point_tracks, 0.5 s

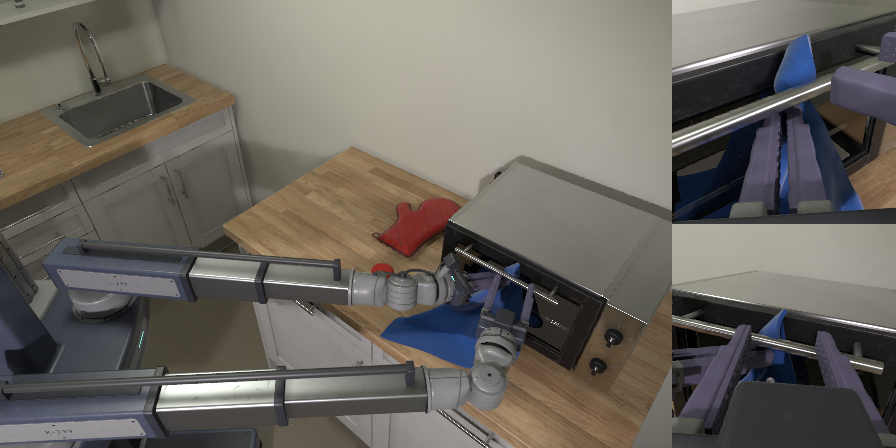R 355 124 961, 44 -62 65, 90 25 -36, 53. L 360 118 1039, 95 -8 29, 27 62 -73, 5. Camera 1905, -5 -76 -65
0: (499.9, 331.1, 0.883)
1: (493.9, 279.6, 0.974)
2: (531.8, 290.5, 0.948)
10: (452.6, 284.0, 1.005)
11: (504.8, 281.5, 1.030)
12: (498.7, 273.5, 1.048)

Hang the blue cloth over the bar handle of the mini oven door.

0: (504.3, 313.6, 0.912)
1: (498.2, 265.7, 1.004)
2: (535.0, 276.0, 0.978)
10: (452.7, 283.6, 1.004)
11: (504.3, 280.6, 1.031)
12: (499.4, 274.0, 1.046)
